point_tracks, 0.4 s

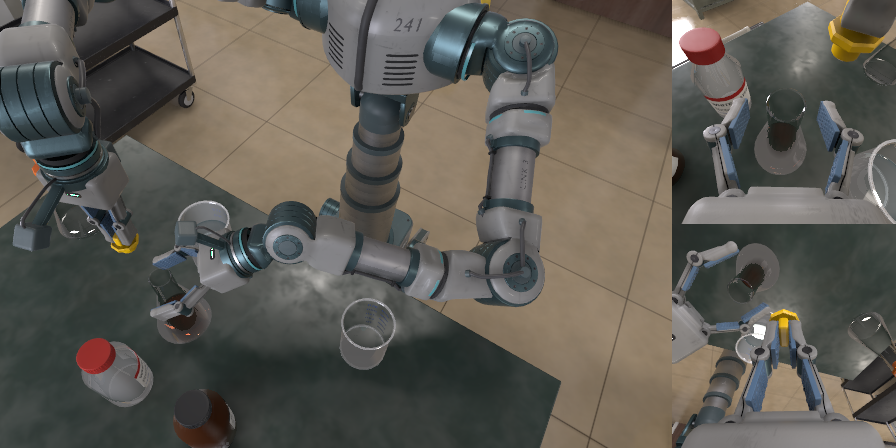R -294 9 597, -4 58 82, -98 -17 7, 9. L -256 93 647, -89 38 24, -19 -81 55, 72. Base. Camera 1553, 4 -58 -81
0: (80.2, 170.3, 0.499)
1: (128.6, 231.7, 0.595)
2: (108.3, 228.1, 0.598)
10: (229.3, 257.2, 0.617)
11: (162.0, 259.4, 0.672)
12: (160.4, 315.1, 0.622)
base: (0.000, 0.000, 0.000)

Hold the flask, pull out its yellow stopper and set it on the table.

0: (79.6, 186.6, 0.574)
1: (120.2, 237.9, 0.672)
2: (107.4, 235.6, 0.673)
10: (238.5, 252.0, 0.612)
11: (169.9, 253.9, 0.668)
12: (168.9, 311.5, 0.616)
